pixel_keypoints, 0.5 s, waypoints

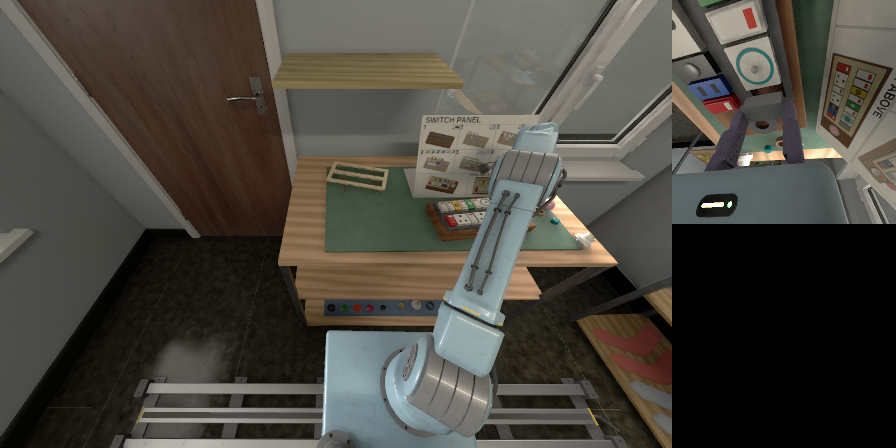R 573 -120 792, -1 64 77, -12 -76 63, 41. Base. Camera 636, 0 -64 -77

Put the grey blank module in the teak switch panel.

R679409511662459514654445506 B500500500
